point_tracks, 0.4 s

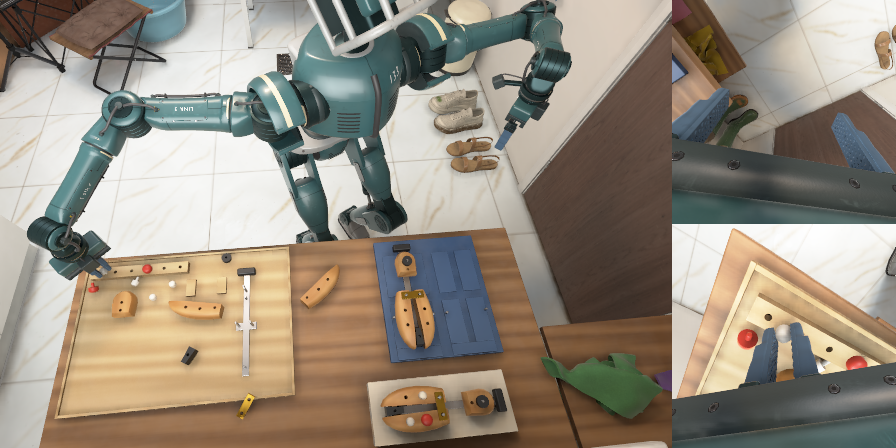R -603 118 994, -2 47 88, 66 -66 36, 15. L 456 -245 1012, -2 46 89, 59 -71 38, 110. Base. Camera 1756, 2 -46 -89
0: (73.9, 249.8, 0.887)
1: (94.6, 273.5, 0.987)
2: (106.8, 263.9, 1.000)
10: (530.5, 95.1, 0.906)
11: (519.0, 114.7, 1.037)
12: (498.4, 145.4, 0.987)
base: (0.000, 0.000, 0.000)

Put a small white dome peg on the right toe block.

0: (60.3, 240.6, 0.842)
1: (86.3, 264.2, 0.945)
2: (93.6, 258.6, 0.952)
